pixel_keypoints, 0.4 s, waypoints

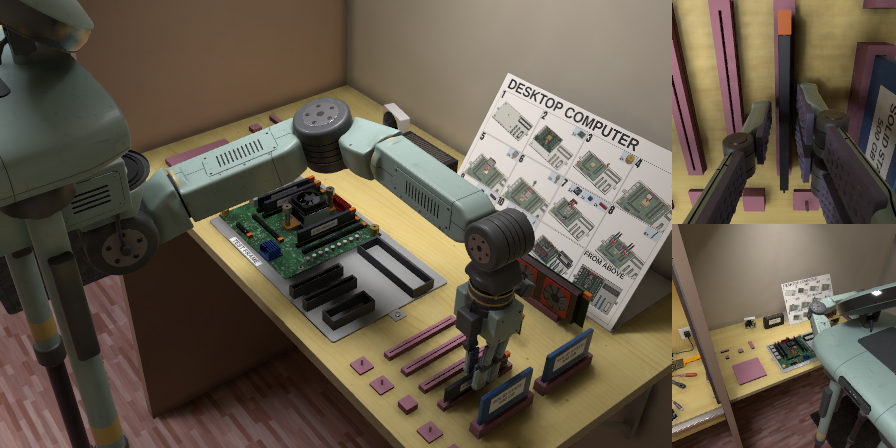R 214 217 1167, 0 80 60, 59 48 -65, 18. Base. Camera 1761, 0 -80 -60

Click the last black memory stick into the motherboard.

R650628501636709496645721506 B500500500
